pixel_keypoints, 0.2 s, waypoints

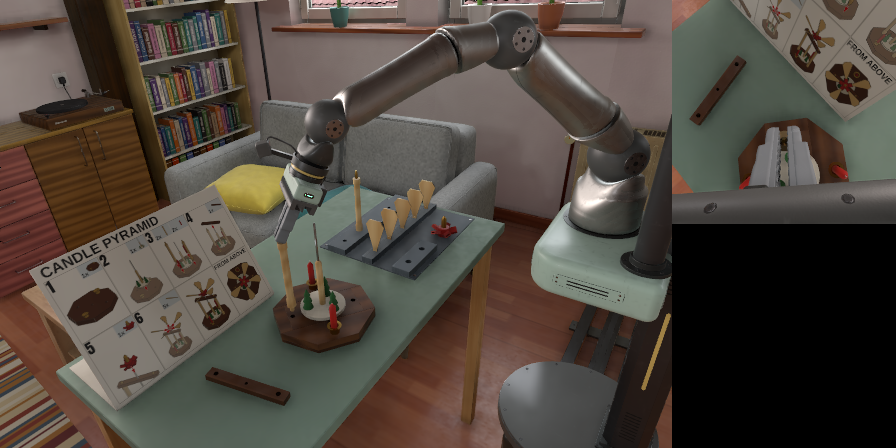R -101 19 872, -39 86 33, -26 -45 86, 6. Base. Camera 642, -7 -87 -48

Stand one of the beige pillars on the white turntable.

R468433504446523506445515500 B500500500
